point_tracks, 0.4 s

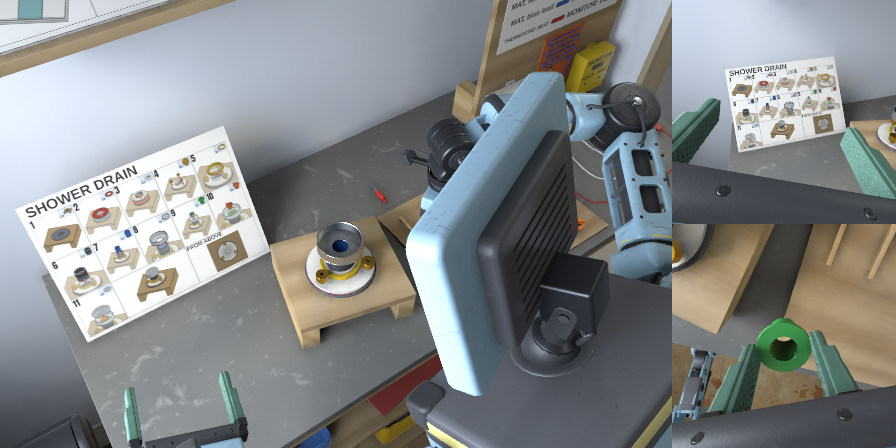R 198 3 1170, 1 65 76, 46 -68 57, 46. L -203 217 779, -36 -66 66, 90 -6 43, 110. Base. Camera 1910, -1 -65 -76
0: (444.2, 181.2, 1.079)
1: (430.2, 236.2, 1.151)
2: (442.4, 213.1, 1.189)
10: (197.7, 476.7, 0.699)
11: (227.4, 381.2, 0.806)
12: (125.7, 399.5, 0.751)
base: (0.000, 0.000, 0.000)

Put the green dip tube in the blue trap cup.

0: (401.1, 165.2, 1.033)
1: (390.4, 221.8, 1.108)
2: (402.6, 201.8, 1.140)
10: (197.5, 476.8, 0.699)
11: (227.3, 381.3, 0.806)
12: (125.6, 399.5, 0.751)
